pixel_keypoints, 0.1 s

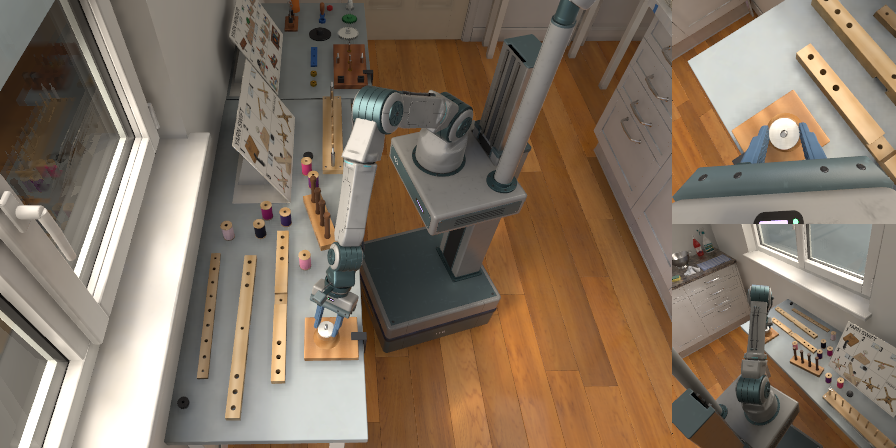R -25 269 1339, -22 86 47, -88 -38 29, 42. Base. Camera 2065, 0 -61 -79

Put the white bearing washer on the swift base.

R499601507503664505477644509 B500500500
